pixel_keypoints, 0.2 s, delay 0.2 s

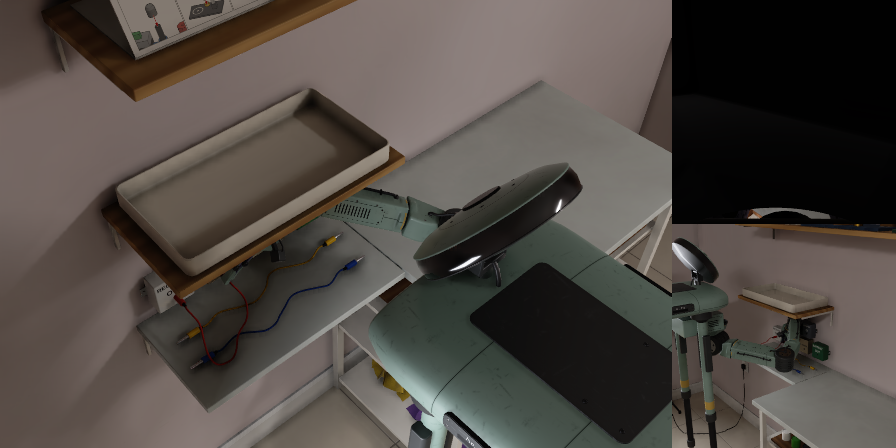R -236 106 1758, -59 70 39, 58 5 81, 13. Base. Camera 1412, 0 -70 -71

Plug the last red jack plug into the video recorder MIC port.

R421510504387564508393564502 B500500500
